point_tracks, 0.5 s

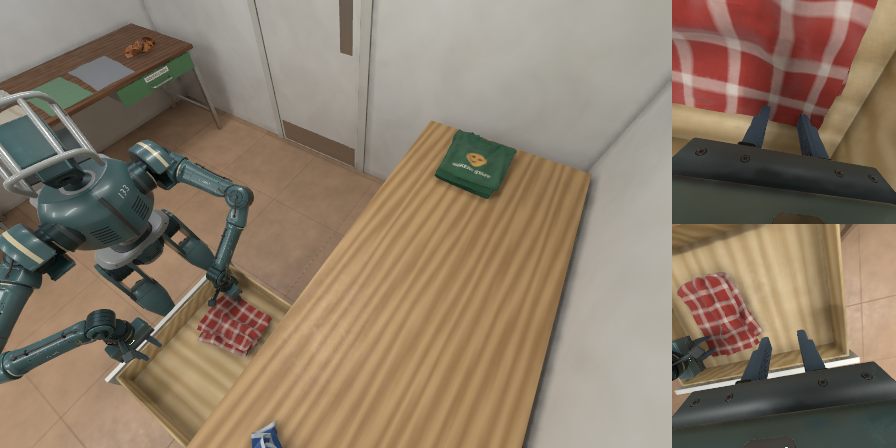R -579 396 954, 18 64 75, -56 69 -46, 37. L -431 309 1297, 4 58 81, -84 -43 34, 39. Base. Camera 1902, -4 -57 -82
0: (123.4, 335.4, 0.864)
1: (157.7, 341.5, 0.967)
2: (142.4, 357.6, 0.940)
10: (224.3, 283.8, 1.199)
11: (228.8, 292.0, 1.307)
12: (238.8, 299.1, 1.287)
base: (0.000, 0.000, 0.000)

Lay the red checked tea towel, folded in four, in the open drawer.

0: (123.4, 335.4, 0.864)
1: (157.6, 341.5, 0.967)
2: (142.4, 357.6, 0.940)
10: (224.6, 284.4, 1.202)
11: (229.6, 292.9, 1.309)
12: (238.4, 299.1, 1.291)
